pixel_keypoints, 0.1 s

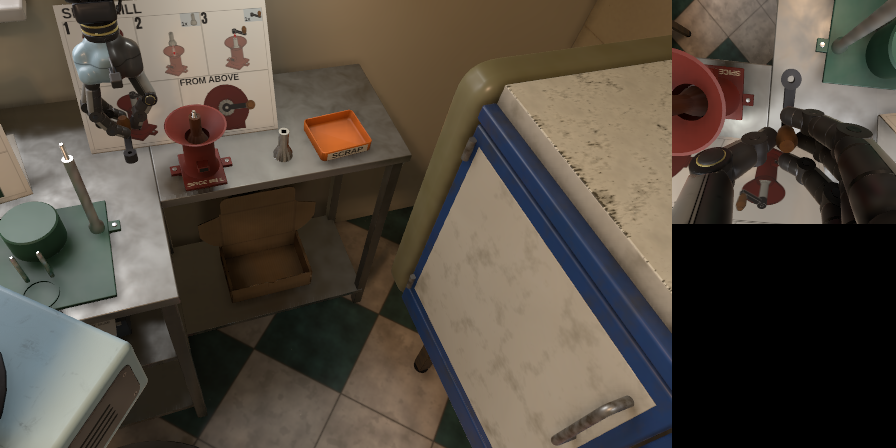R -417 -204 1026, -6 70 71, -92 23 -31, 18, tips 0 -19 177, 30 4 174, 0 23 176, -30 4 174. Base. Camera 879, 11 -60 -80

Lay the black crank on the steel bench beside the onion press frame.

R270296535291372531279376534t500514494i500500500m500482493r500500500 B500500500
